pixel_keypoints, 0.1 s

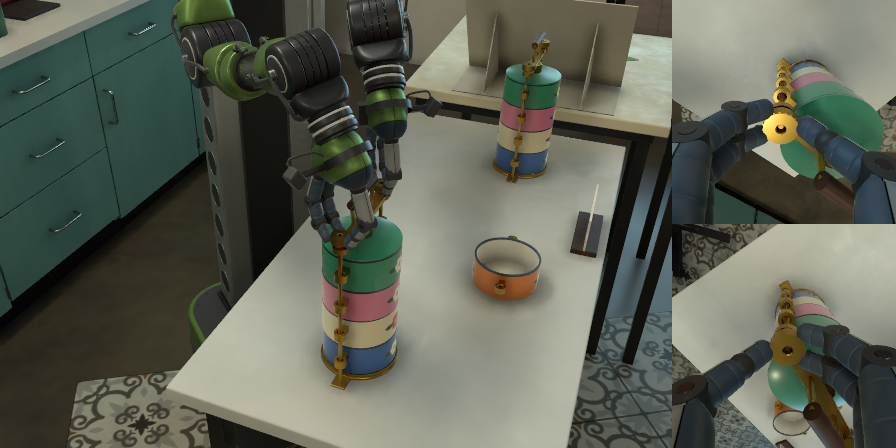R 8 14 989, 1 84 55, -68 -40 62, 17, tips 0 -17 144, 12 18 146, -12 17 146. L 72 -65 1107, 0 83 55, 22 54 -82, 18, tips 0 18 144, 12 -16 146, -12 -18 146. Base. Camera 842, 0 -84 -55

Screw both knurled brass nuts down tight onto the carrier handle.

R505397501510517505500508496t500503499i500497499m500497499 L549326500548441505544429495t500498500i500501500m500502500 B500500500
